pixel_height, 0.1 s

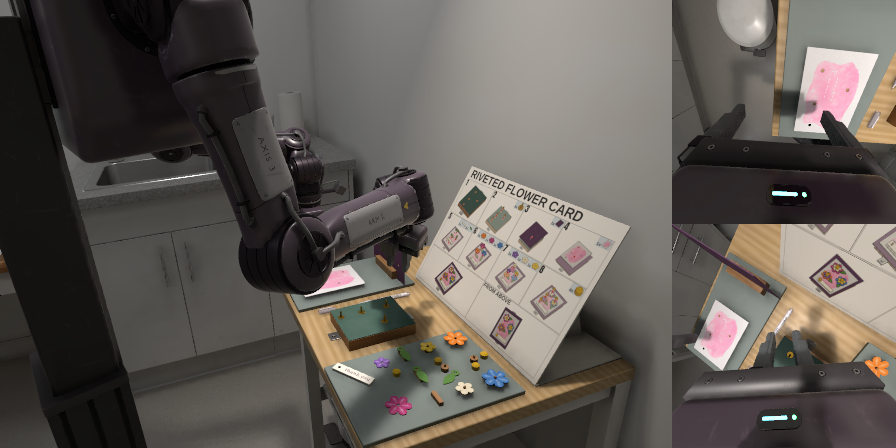R 106 454 885, 6 91 42, 82 19 -53, 24. L -90 496 1068, 0 100 0, 33 0 -94, 110. Base. Camera 567, -2 37 93, 100 6 0

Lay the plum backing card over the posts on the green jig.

R399257120513487496500 L311248071
